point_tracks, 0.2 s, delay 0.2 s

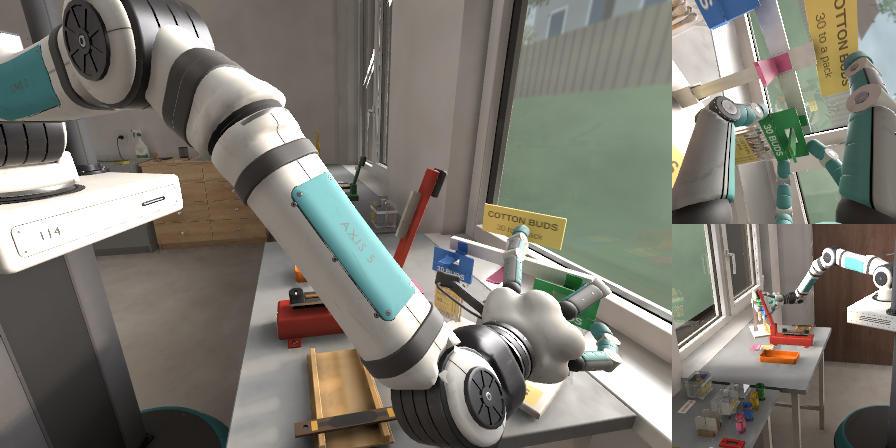R 289 106 403, 79 -14 59, 59 -7 -81, 68, tips 0 -43 147, 98 -32 140, 22 32 146, -26 36 147, -98 -32 140. Base. Camera 386, -2 -95 -32
0: (516.0, 337.9, 0.332)
1: (521.4, 300.1, 0.439)
2: (601.1, 309.9, 0.368)
3: (0.000, -0.043, 0.147)
4: (0.098, -0.032, 0.140)
5: (0.022, 0.032, 0.146)
6: (-0.026, 0.036, 0.147)
7: (-0.098, -0.032, 0.140)
base: (0.000, 0.000, 0.000)

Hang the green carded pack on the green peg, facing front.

0: (515.7, 340.1, 0.333)
1: (521.8, 301.9, 0.439)
2: (599.8, 311.8, 0.369)
4: (0.098, -0.031, 0.140)
5: (0.021, 0.032, 0.146)
6: (-0.026, 0.035, 0.147)
7: (-0.097, -0.032, 0.141)
